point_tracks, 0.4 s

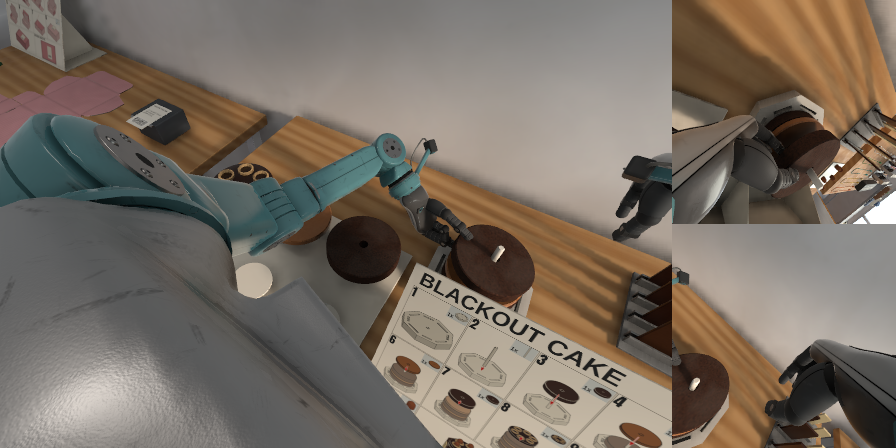R 385 -4 443, 1 61 79, 53 -68 52, 17, tips 15 25 125, 15 70 126, 7 43 75. L 243 28 629, 69 51 -51, -6 -67 -74, 7, tips 16 -36 124, 16 -72 125, 7 -45 63. Base. Head 52 52. Camera 1485, 0 -61 -79
0: (701.3, 149.7, 0.348)
1: (621.9, 229.5, 0.434)
2: (624.1, 210.9, 0.453)
3: (0.015, 0.025, 0.125)
4: (0.015, 0.070, 0.126)
5: (0.007, 0.043, 0.075)
10: (411.8, 207.0, 0.691)
11: (464.5, 233.2, 0.619)
12: (461.3, 242.2, 0.639)
13: (0.016, -0.036, 0.124)
14: (0.016, -0.072, 0.125)
15: (0.007, -0.045, 0.063)
base: (0.000, 0.000, 0.000)
head: (0.905, 0.909)

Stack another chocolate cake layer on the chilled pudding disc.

0: (701.4, 149.9, 0.348)
1: (622.1, 229.6, 0.434)
2: (624.2, 211.0, 0.453)
3: (0.015, 0.025, 0.124)
4: (0.015, 0.069, 0.126)
10: (415.2, 202.0, 0.674)
11: (465.9, 237.8, 0.624)
12: (461.7, 243.1, 0.640)
13: (0.017, -0.043, 0.122)
14: (0.017, -0.063, 0.124)
